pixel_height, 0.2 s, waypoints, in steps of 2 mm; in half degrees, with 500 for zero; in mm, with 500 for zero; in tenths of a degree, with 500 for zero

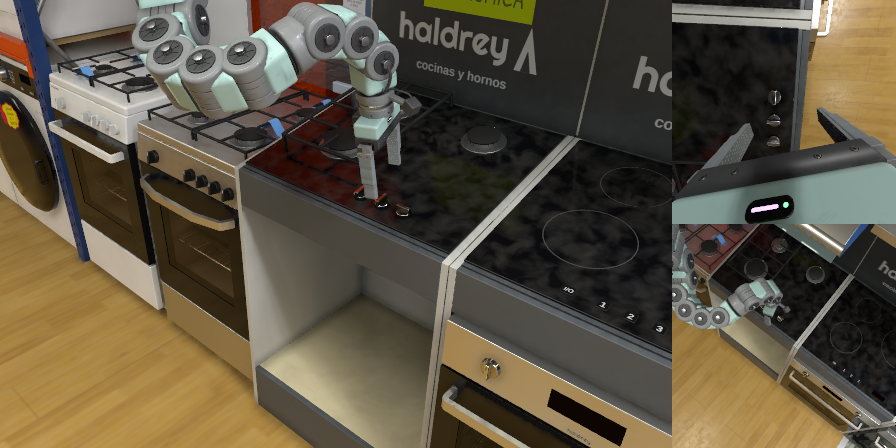R 97 540 1081, 14 98 13, -44 18 -88, 110. Base. Camera 1484, 0 52 86, 100 -1 0

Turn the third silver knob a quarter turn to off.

R382174472500500500500 B506477522
